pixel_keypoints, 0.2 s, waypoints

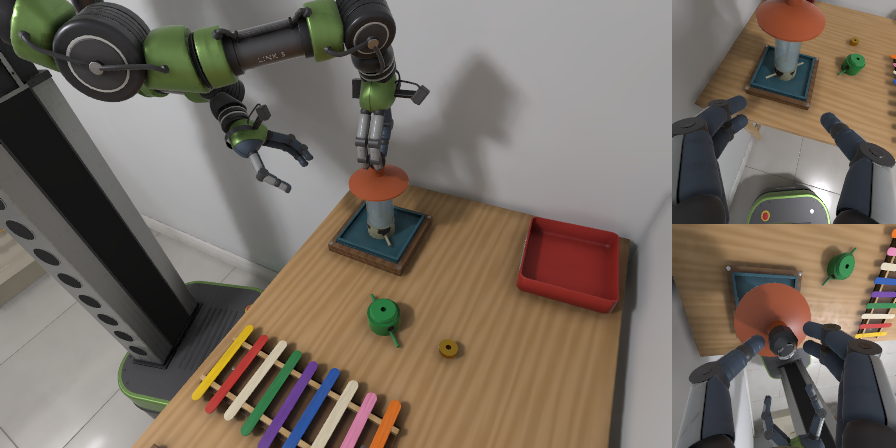R 76 -125 696, 4 85 52, -41 49 -77, 42, tips 0 -30 146, 12 29 146, -12 29 147. L -87 -111 795, 80 57 19, -33 68 -66, 82, tips 0 50 145, 12 -49 147, -12 -49 147. Base. Camera 606, -13 -72 -68

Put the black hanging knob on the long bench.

R551297486553392485529401516t500500500i500501500m500501500 L410368499449441503467401497t500499501i500500500m500500500 B500501500
